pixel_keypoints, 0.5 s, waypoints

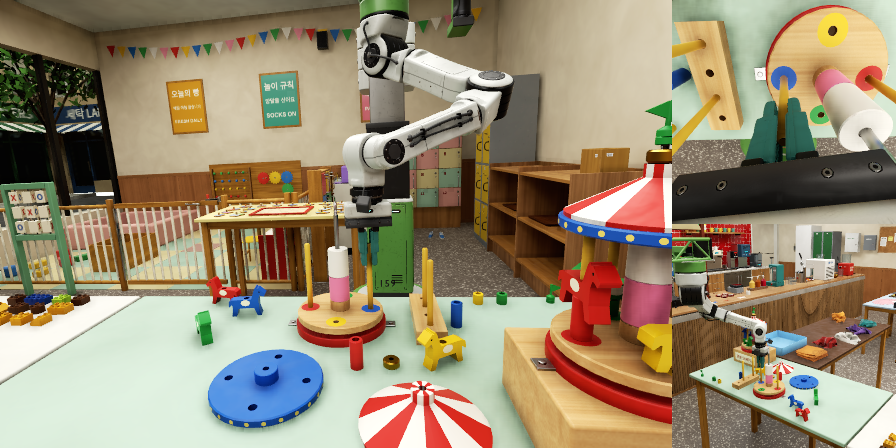R 71 74 771, 5 98 20, -100 6 -2, 11. Base. Camera 382, -5 -98 -20

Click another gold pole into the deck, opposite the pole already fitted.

R530470501536551501527552501 B500500500
